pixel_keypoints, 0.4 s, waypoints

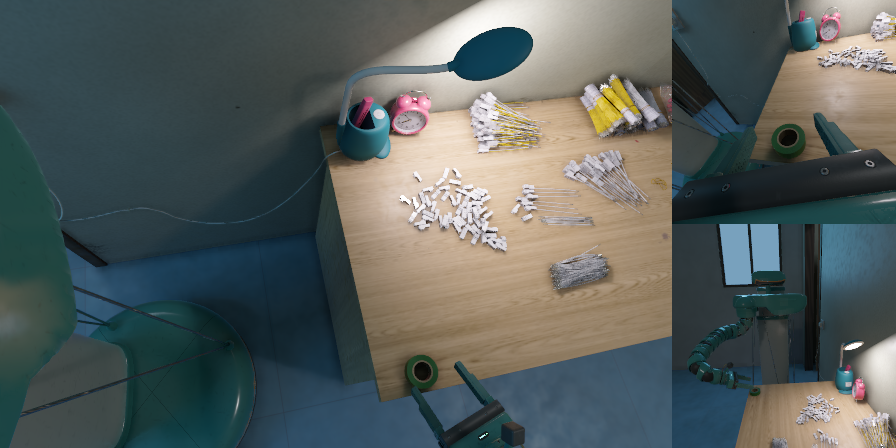R 178 272 746, -46 -63 62, 88 -40 25, 80. Camera 842, 10 -37 -92

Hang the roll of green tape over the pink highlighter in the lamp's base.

R647832511
